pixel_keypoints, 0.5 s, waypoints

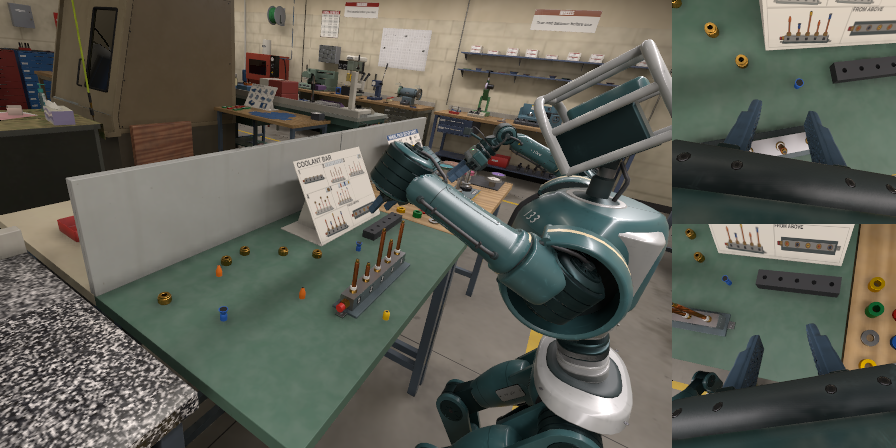R 402 -166 1235, -68 60 43, 22 -40 89, 50. L 130 -49 1039, -43 50 75, 80 -17 57, 50. Base. Camera 586, 10 -90 -42

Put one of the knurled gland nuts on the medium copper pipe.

R643392500 L507483575500514564482521566 B500500500
